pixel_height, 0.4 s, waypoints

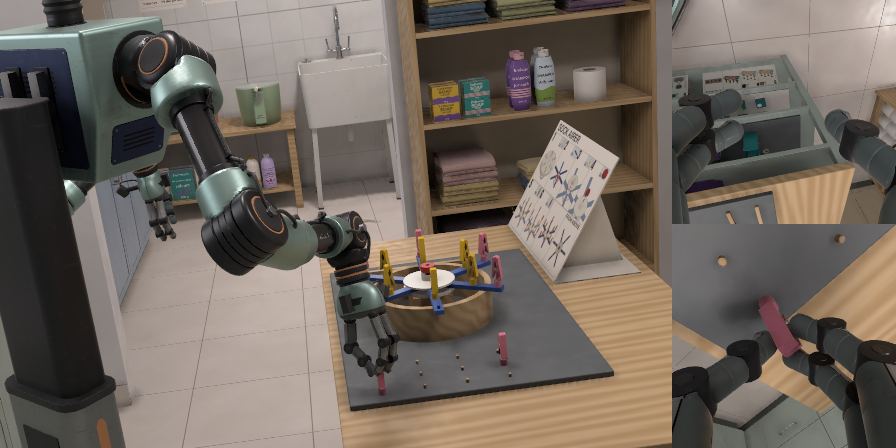R -15 721 1455, 15 93 -33, 81 -31 -49, 5, tips 0 -13 146, 12 12 148, -12 6 147. L -464 614 2075, 16 97 19, 4 -20 98, 54, tips 0 36 145, 12 -35 147, -12 -35 146. Base. Camera 789, -4 30 95, 99 12 0

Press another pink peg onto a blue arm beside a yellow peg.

R374343104505485506495t500532479i500472484m500478487 L169225175500500500499t500500500i500500500m500500500 B500500500
